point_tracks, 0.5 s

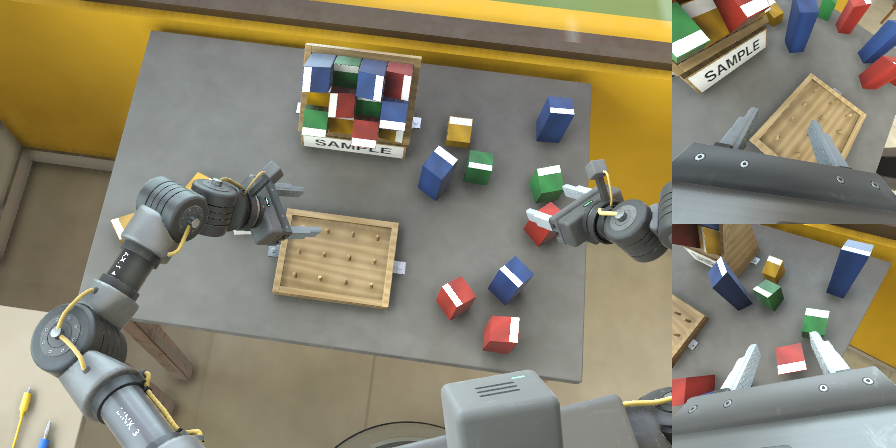R 369 -35 1352, -36 -22 91, 83 -52 20, 70. L -55 -21 1381, 68 2 74, 36 87 -35, 70. Base. Camera 1366, 0 -37 -93
0: (597.5, 217.3, 1.243)
1: (530.5, 216.1, 1.342)
2: (571.3, 188.9, 1.361)
10: (251.4, 208.6, 1.293)
11: (312.3, 233.1, 1.366)
12: (294.6, 188.8, 1.397)
base: (0.000, 0.000, 0.000)

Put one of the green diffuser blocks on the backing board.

0: (597.4, 217.4, 1.243)
1: (530.5, 216.2, 1.342)
2: (571.3, 188.9, 1.361)
10: (235.5, 232.2, 1.288)
11: (288.8, 216.4, 1.383)
12: (243.9, 195.0, 1.398)
